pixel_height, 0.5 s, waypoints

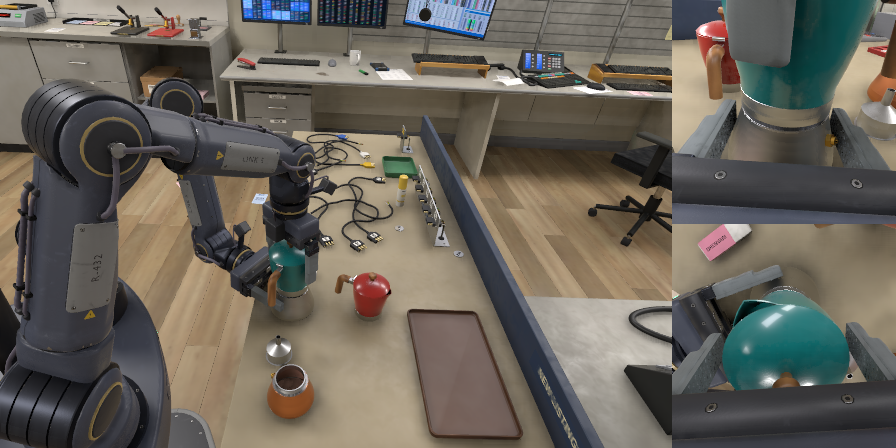R -64 518 617, 0 100 0, 70 0 -72, 104. L -65 597 617, 84 11 -53, -54 0 -84, 80. Base. Camera 638, 3 56 82, 100 -5 0

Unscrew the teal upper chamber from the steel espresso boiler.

R290243166500513500500 L290292036501500502491 B500500500
